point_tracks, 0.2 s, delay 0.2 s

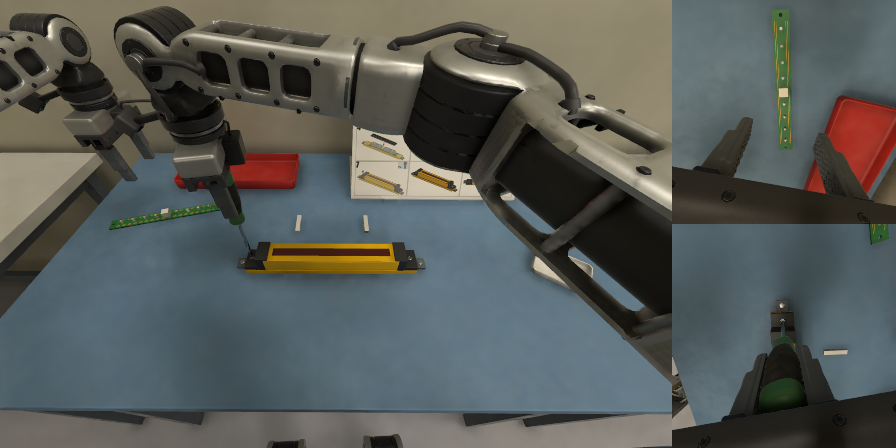R -169 -35 412, 0 66 75, -18 -74 65, 29. L -401 -122 523, 0 66 75, 0 -75 66, 63. Base. Head -2 49. Camera 464, 0 -66 -75
0: (199.5, 131.9, 0.322)
1: (227.9, 212.2, 0.396)
2: (230.5, 191.3, 0.428)
10: (95.8, 103.1, 0.432)
11: (147.1, 151.1, 0.550)
12: (126.1, 175.8, 0.495)
base: (0.000, 0.000, 0.000)
head: (-0.042, 0.850)

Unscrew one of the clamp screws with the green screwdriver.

0: (201.5, 136.7, 0.327)
1: (229.9, 212.9, 0.405)
2: (231.0, 196.3, 0.430)
10: (95.7, 102.9, 0.432)
11: (147.0, 150.9, 0.550)
12: (126.0, 175.6, 0.495)
